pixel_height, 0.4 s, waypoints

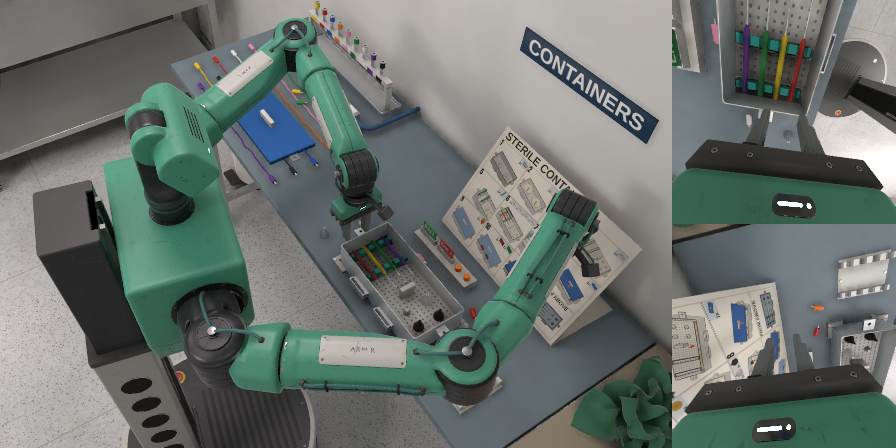R 435 1089 751, 0 100 0, -85 0 -52, 27. L 49 1167 937, 1 100 0, -85 1 -53, 40. Base. Camera 1274, 0 77 63, 100 0 0

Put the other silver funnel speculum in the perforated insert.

R542276186500500500500 L328215089500500501500 B500500500
